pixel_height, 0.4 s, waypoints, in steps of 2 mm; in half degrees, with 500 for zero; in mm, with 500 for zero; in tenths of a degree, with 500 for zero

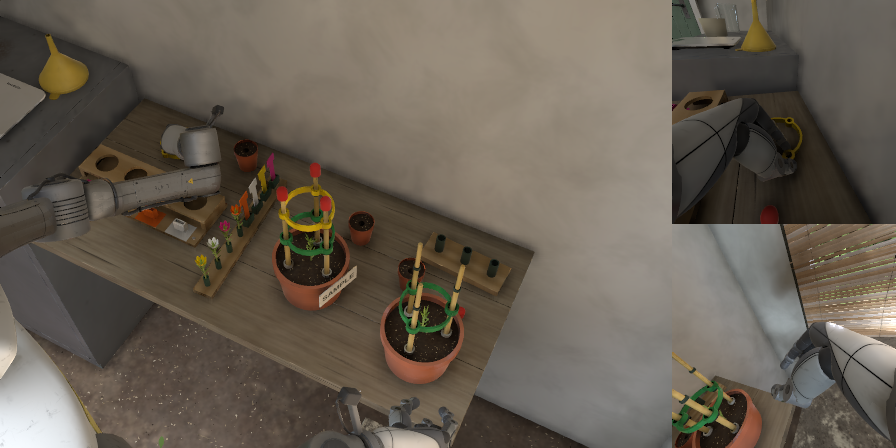R 141 1047 438, 26 61 75, 94 3 -34, 16, tips 15 28 134, 16 73 136, 7 47 80, -11 44 71. L -332 1264 1189, 21 83 52, 93 -1 -36, 8, tips 15 -30 135, 17 -61 136, 7 -47 80, -11 -44 71. Base. Camera 2041, 0 80 60, 100 0 0

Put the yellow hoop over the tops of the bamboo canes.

R427407497500500500499t500500500i500500500m500500500r500500500 L193136401500502500492t501482494i502516494m500500496r500500495 B500500500
